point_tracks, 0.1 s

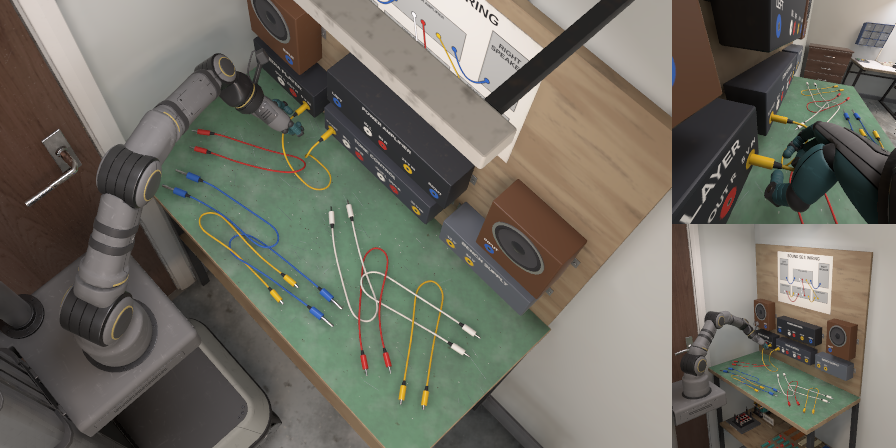R -85 -220 1696, 42 -7 91, 55 82 -19, 10, tips 15 23 91, 14 56 92, 5 36 62. Base. Camera 1593, 0 -39 -92
0: (266.1, 114.7, 1.587)
1: (290.5, 111.8, 1.699)
2: (298.4, 123.3, 1.693)
3: (0.015, 0.023, 0.091)
4: (0.014, 0.056, 0.092)
5: (0.005, 0.036, 0.062)
base: (0.000, 0.000, 0.000)

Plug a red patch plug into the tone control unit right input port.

0: (265.7, 114.5, 1.586)
1: (290.2, 111.6, 1.697)
2: (298.0, 123.1, 1.692)
3: (0.014, 0.023, 0.091)
4: (0.014, 0.055, 0.092)
5: (0.005, 0.037, 0.062)
